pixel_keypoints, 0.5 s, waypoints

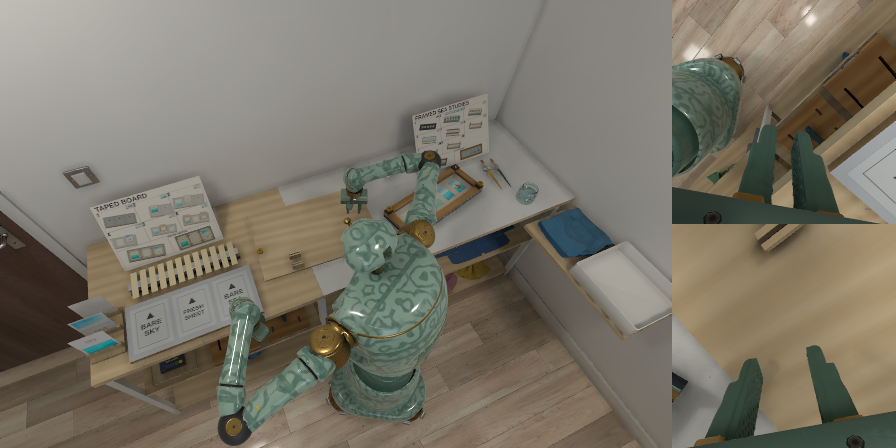R 76 -59 1613, 2 58 82, -100 -1 3, 36. L -265 379 1250, 1 58 82, -80 -48 35, 14. Base. Camera 1382, -1 -58 -82

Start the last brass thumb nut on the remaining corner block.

R517452500 L414647500417661500425670500 B528546550
